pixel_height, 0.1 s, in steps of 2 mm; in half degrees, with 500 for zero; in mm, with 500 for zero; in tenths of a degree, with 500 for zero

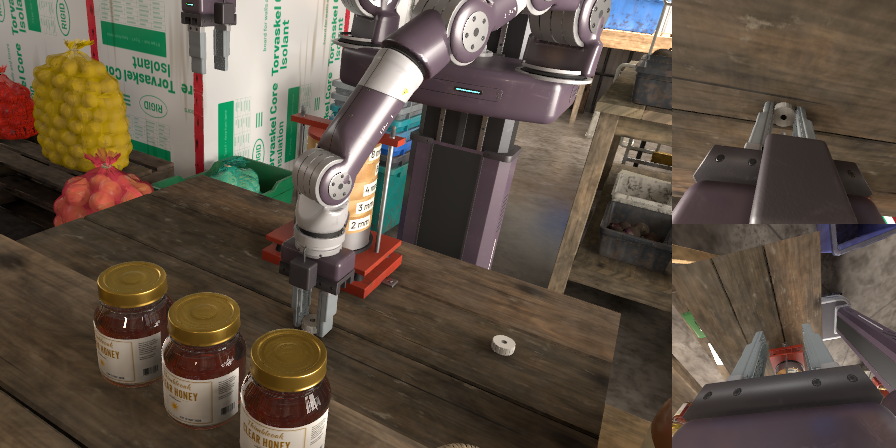R -223 184 1054, 0 100 0, 51 0 86, 50. L 9 465 652, 1 100 0, -86 1 51, 31. Base. Camera 1241, 4 42 90, 100 -9 0

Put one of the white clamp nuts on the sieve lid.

R209064529 L312319389500499501469 B500500500
